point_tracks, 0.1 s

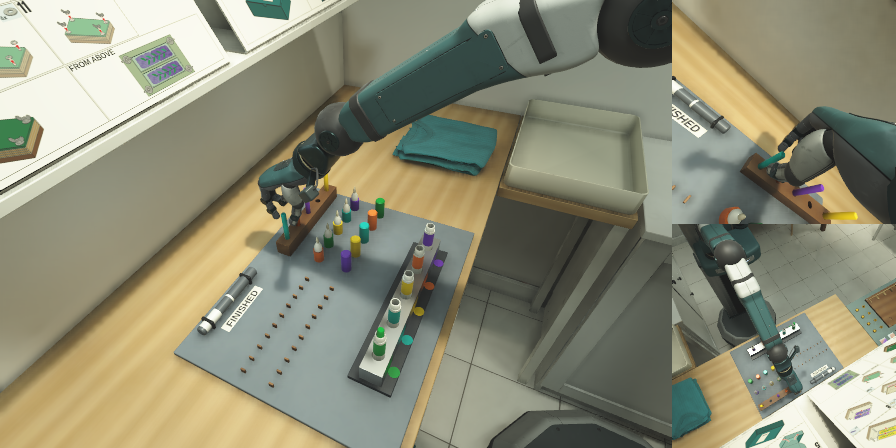R -99 -15 733, 1 72 69, -88 -32 34, 12, tips 15 28 125, 15 65 126, 6 43 74. Camera 1383, -4 -73 -68
0: (275.6, 162.7, 0.650)
1: (290.0, 217.7, 0.728)
2: (276.0, 212.6, 0.739)
3: (0.015, 0.028, 0.125)
4: (0.015, 0.065, 0.126)
5: (0.006, 0.043, 0.074)

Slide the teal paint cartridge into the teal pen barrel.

0: (276.8, 167.4, 0.656)
1: (291.0, 221.5, 0.734)
2: (276.9, 216.2, 0.745)
4: (0.016, 0.066, 0.126)
5: (0.006, 0.043, 0.073)
